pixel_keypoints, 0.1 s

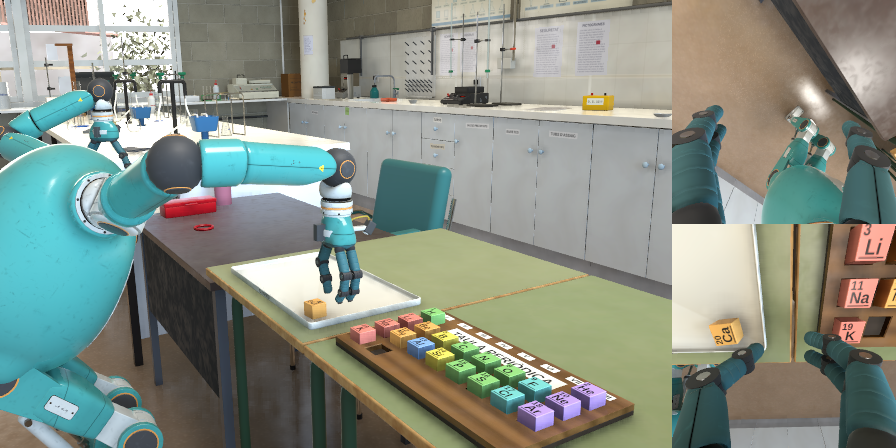R 0 126 1235, -1 98 20, 52 18 -84, 45, tips 0 -31 146, 12 30 146, -12 31 146. L -689 -163 1954, 1 97 23, 97 5 -25, 126, tips 0 75 145, 12 -74 147, -12 -74 147. Base. Camera 1251, -2 -97 -23

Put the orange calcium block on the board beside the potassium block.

R483504538476585540494598538t500500500i500501501m500500501 L269359500 B500500500
